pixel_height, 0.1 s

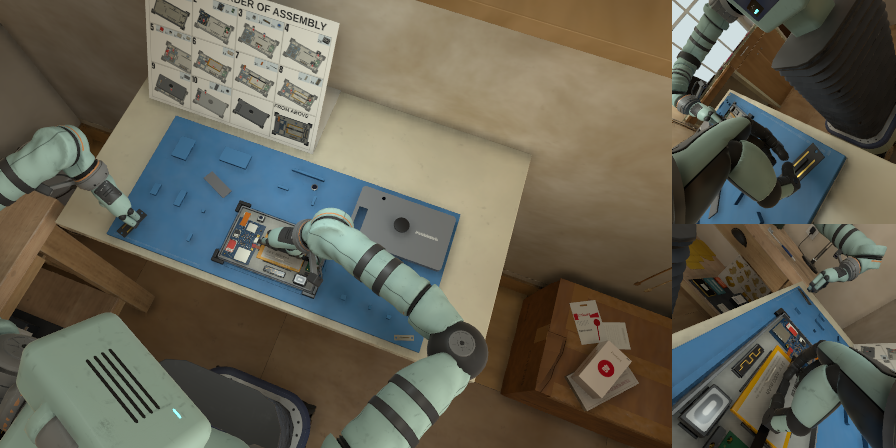R -77 983 321, 0 100 1, -94 0 35, 12, tips 14 22 89, 15 55 90, 6 37 53. L -406 967 385, 0 100 0, -80 0 60, 0, tips 15 -31 90, 16 -49 92, 5 -36 63. Base. Camera 996, 3 93 36, 100 -3 0

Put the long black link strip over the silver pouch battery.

R283251008500500500503t499498502i499502502m500500500 L128218028500500500501t500501501i500500500m500500500 B500500500
